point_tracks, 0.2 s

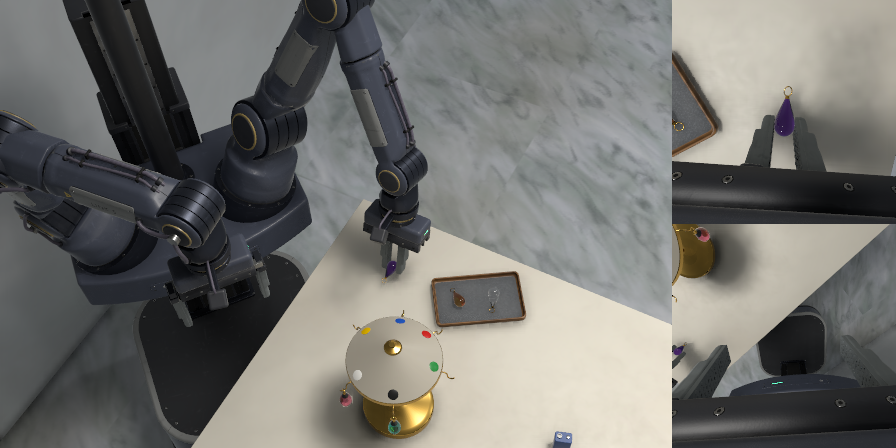R -164 116 1332, 9 58 81, -93 35 -14, 110. L 106 73 1658, -2 73 68, -86 -36 36, 18. Camera 1424, -10 -58 -81
0: (207.5, 256.8, 1.235)
1: (265.6, 285.9, 1.341)
2: (182.7, 317.5, 1.323)
10: (396.8, 214.4, 1.576)
11: (383.5, 258.6, 1.665)
12: (401.9, 266.4, 1.651)

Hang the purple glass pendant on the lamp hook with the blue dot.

0: (207.7, 256.8, 1.235)
1: (265.9, 285.9, 1.341)
2: (183.0, 317.6, 1.323)
10: (402.0, 206.2, 1.581)
11: (386.2, 257.2, 1.655)
12: (401.3, 262.9, 1.645)
